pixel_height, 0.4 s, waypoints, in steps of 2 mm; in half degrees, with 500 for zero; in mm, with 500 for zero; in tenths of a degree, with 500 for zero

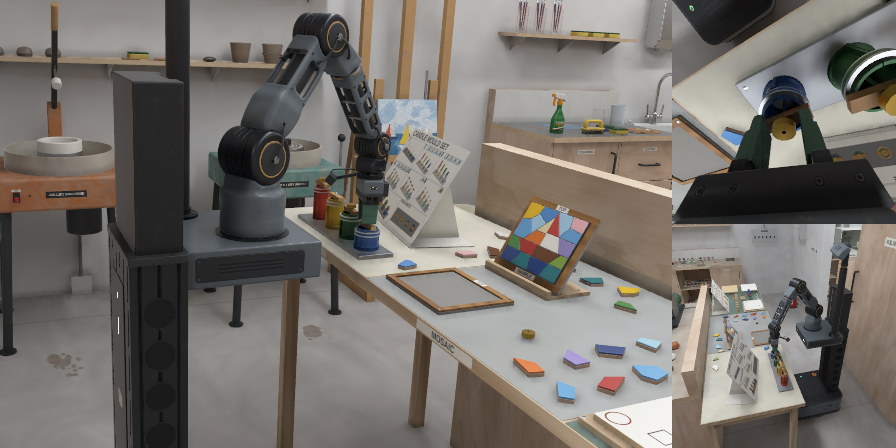R 107 480 1833, 0 100 -1, -15 1 99, 35. Base. Camera 1426, 1 27 96, 100 -5 0

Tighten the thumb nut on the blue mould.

R367216473 B500500500
